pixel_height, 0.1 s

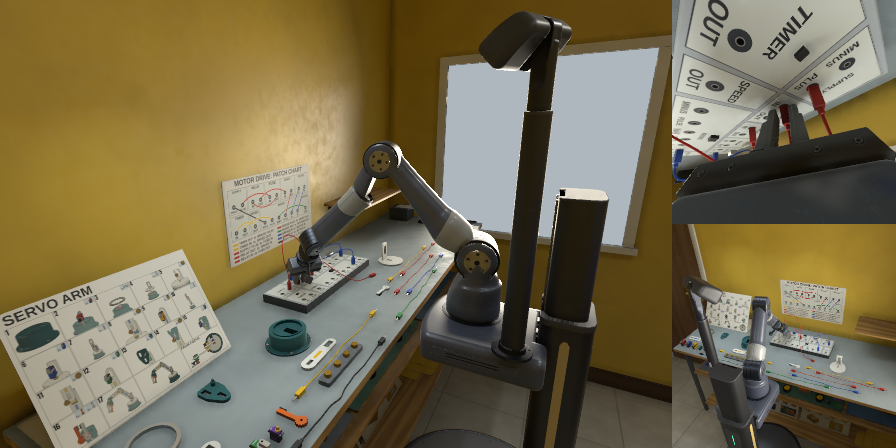R -145 554 1247, -28 80 53, -89 0 -46, 17. Base. Camera 606, -1 27 96, 100 3 0

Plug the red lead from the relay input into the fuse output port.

R299276064497495498513 B500500500
